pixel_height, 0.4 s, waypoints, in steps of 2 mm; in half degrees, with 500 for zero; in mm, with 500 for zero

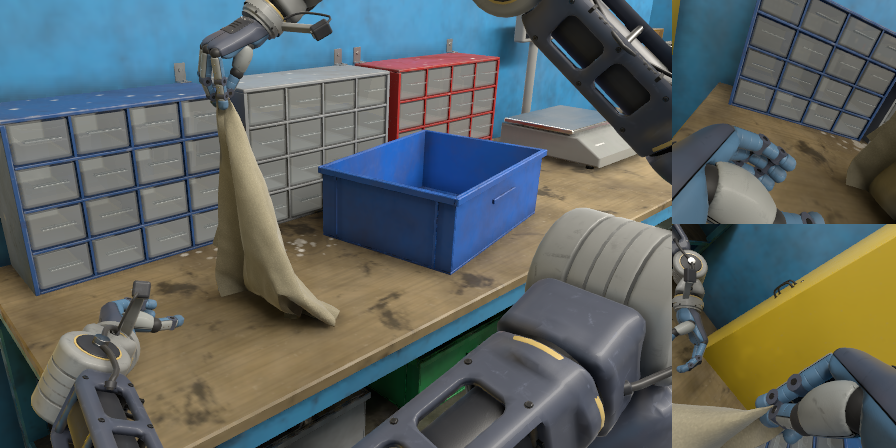R -161 154 843, -22 98 0, -77 -17 -61, 0, tips 13 39 105, 23 41 105, 4 40 106, -11 38 102. L -233 411 691, 53 34 78, 83 0 -56, 39, tips 12 -13 105, 18 -65 105, 3 -65 106, -11 -66 102. Camera 1393, 0 38 93, 100 0 0

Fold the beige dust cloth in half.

R207098620500511500500t501520491i493489495m500492495r500501500 L160313491500500500501t500500500i500500500m500500500r500500500
